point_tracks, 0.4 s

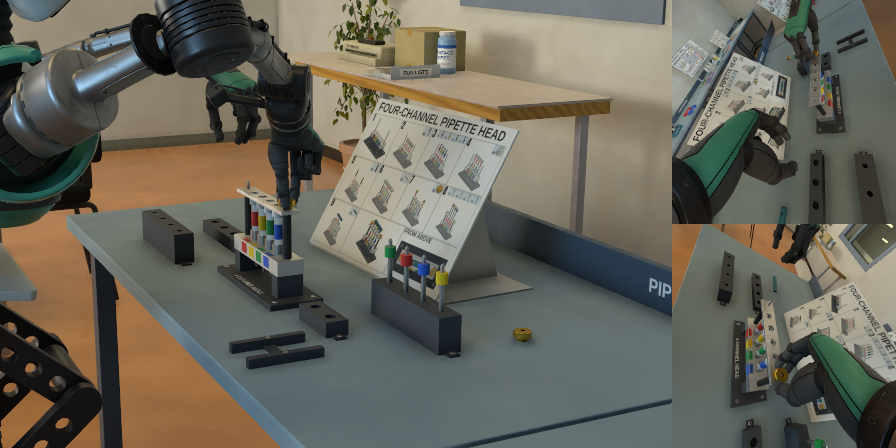R -77 -39 1720, -1 97 25, 11 -25 96, 16, tips 13 30 124, 25 61 125, 5 62 125, -10 41 57, -21 40 52. L -187 -158 1979, 0 97 24, -83 -13 55, 33, tips 15 -23 125, 23 -71 125, 6 -71 126, -10 -40 66, -21 -39 60. Base. Camera 548, 0 -97 -24
0: (284.6, 120.1, 1.689)
1: (283.2, 200.3, 1.702)
2: (286.8, 194.9, 1.737)
3: (0.013, 0.030, 0.124)
4: (0.025, 0.061, 0.125)
5: (0.005, 0.062, 0.125)
6: (-0.010, 0.041, 0.057)
7: (-0.021, 0.040, 0.052)
10: (227.9, 65.6, 1.951)
11: (217.8, 132.5, 1.994)
12: (241.2, 135.1, 1.965)
13: (0.015, -0.023, 0.125)
14: (0.023, -0.071, 0.125)
15: (0.006, -0.071, 0.126)
16: (-0.010, -0.040, 0.066)
17: (-0.021, -0.039, 0.060)
base: (0.000, 0.000, 0.000)

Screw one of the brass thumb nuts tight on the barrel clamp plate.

0: (285.4, 120.2, 1.691)
1: (280.8, 198.8, 1.712)
2: (290.1, 196.5, 1.729)
3: (0.018, 0.053, 0.116)
4: (0.022, 0.051, 0.122)
5: (0.005, 0.052, 0.121)
7: (-0.021, 0.041, 0.051)
10: (227.8, 65.7, 1.952)
11: (217.7, 132.5, 1.995)
12: (241.2, 135.2, 1.966)
